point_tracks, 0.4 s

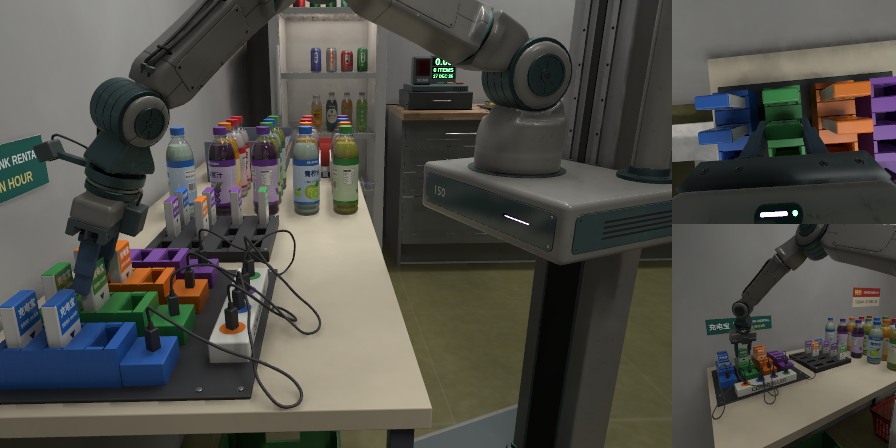R -322 68 665, -34 90 27, -3 -30 95, 46. Base. Camera 357, 0 -95 -30
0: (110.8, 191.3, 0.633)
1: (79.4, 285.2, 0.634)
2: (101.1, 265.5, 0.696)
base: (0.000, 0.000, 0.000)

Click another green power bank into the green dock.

0: (113.7, 207.4, 0.639)
1: (84.3, 298.6, 0.644)
2: (102.3, 281.0, 0.697)
